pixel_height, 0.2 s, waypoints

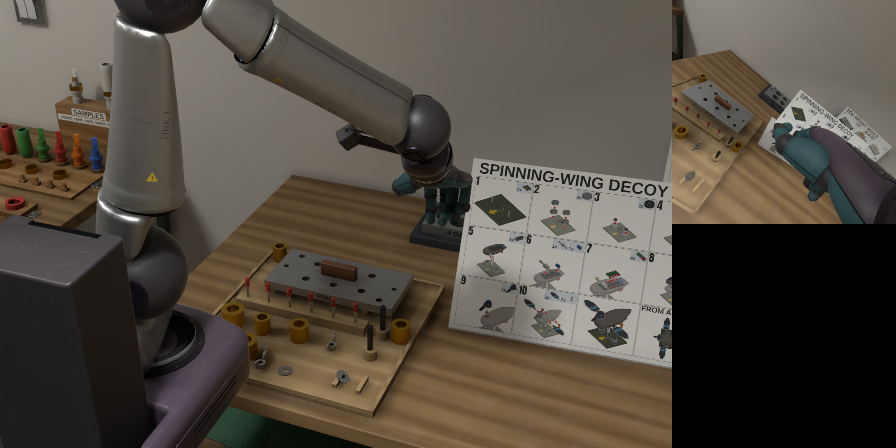R 121 637 1097, 0 100 0, 36 0 93, 0, tips 51 87 76, 21 91 125, 4 91 125, -9 30 67, -14 27 81. Base. Camera 943, -1 49 87, 100 1 0

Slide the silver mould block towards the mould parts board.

R425238292t499500499i500499500m500501500r499502497l503502498 B500500500
